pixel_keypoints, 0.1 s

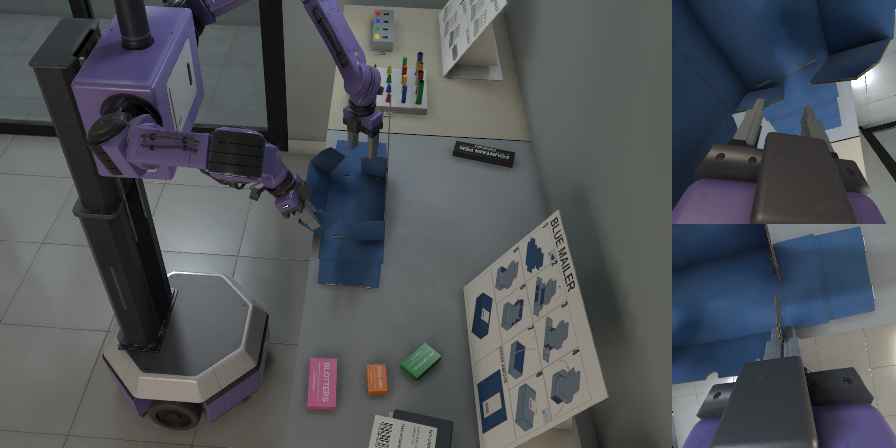R -51 -6 1585, 55 63 56, -9 71 -70, 7. L 73 -202 1748, 4 71 70, -76 -44 49, 54. Base. Camera 1175, 2 -70 -71

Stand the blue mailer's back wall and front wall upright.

R450446500479491499478499502 L525332501517380500536395503 B500500500
